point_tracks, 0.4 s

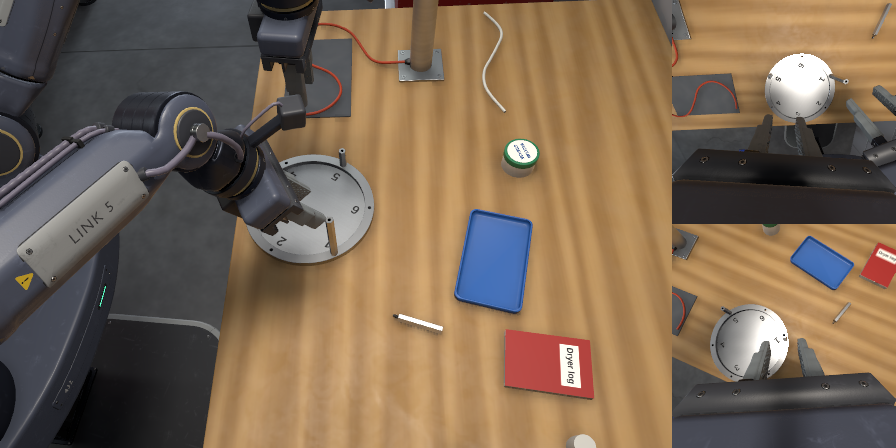R -36 -23 658, 51 26 82, 42 75 -50, 36. L -43 -174 680, 6 52 85, -17 84 -51, 30. Camera 1547, -7 -53 -85
0: (241.0, 170.4, 0.560)
1: (296.5, 187.3, 0.672)
2: (314.7, 221.2, 0.644)
10: (288.0, 1.7, 0.578)
11: (296.6, 99.4, 0.668)
12: (304.6, 70.8, 0.693)

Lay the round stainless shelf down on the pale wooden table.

done
